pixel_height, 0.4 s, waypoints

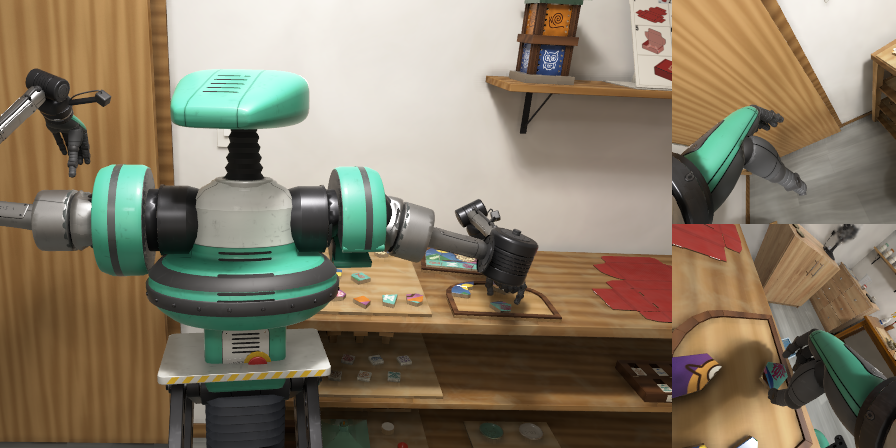R 453 633 1311, 3 100 -2, 75 -3 -66, 36, tips 15 11 124, 15 82 126, 7 43 71, -10 41 62, -21 40 55. L -580 353 1312, 0 100 1, 16 1 -99, 96, tips 15 12 123, 21 -106 124, 4 -106 125, -13 -107 122, -28 -104 102. Base. Camera 681, 2 33 94, 100 -5 0

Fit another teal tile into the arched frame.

R503293050500500500501t500500500i500500500m500500503r500500504l501500503 L078165329 B500500500
